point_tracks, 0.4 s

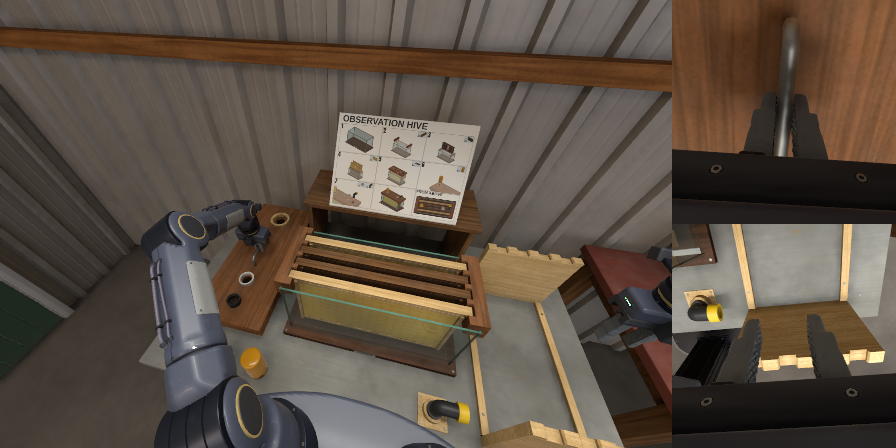R 527 211 480, 0 71 71, 97 17 -17, 36. L -294 92 999, 3 61 79, 97 17 -17, 12. Base. Camera 890, 0 -71 -71
0: (677.0, 304.6, 0.395)
1: (599.5, 332.0, 0.485)
2: (634.1, 339.3, 0.475)
10: (250.3, 228.5, 0.903)
11: (263.1, 247.5, 0.996)
12: (255.6, 246.0, 1.001)
base: (0.000, 0.000, 0.000)

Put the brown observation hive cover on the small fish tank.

0: (677.2, 304.8, 0.395)
1: (599.6, 332.1, 0.484)
2: (634.2, 339.5, 0.475)
10: (244.6, 220.0, 0.861)
11: (257.2, 240.1, 0.955)
12: (252.3, 239.2, 0.958)
